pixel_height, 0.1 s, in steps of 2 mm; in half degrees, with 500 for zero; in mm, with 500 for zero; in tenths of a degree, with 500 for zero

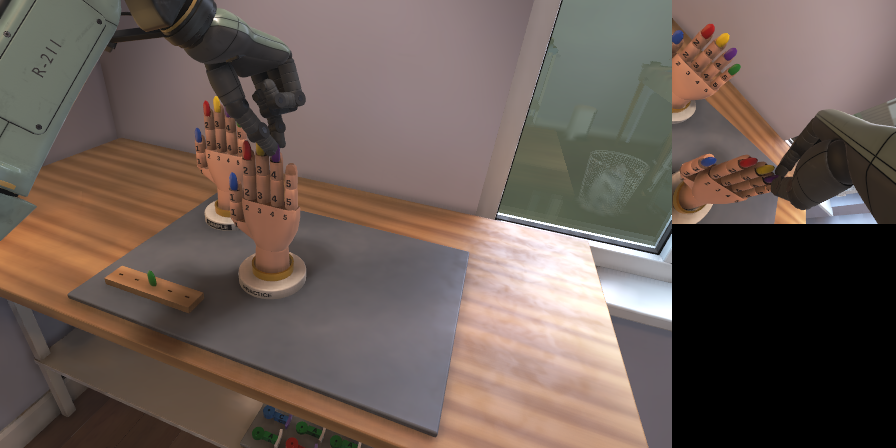R -74 190 529, 37 93 -8, 48 -11 87, 0, tips 19 45 149, 22 66 150, 8 52 84, -13 49 75. Base. Camera 1206, 3 52 85, 100 -6 0

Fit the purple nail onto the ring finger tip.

Rt501500500i500502500m500500500r500500501 B500500500
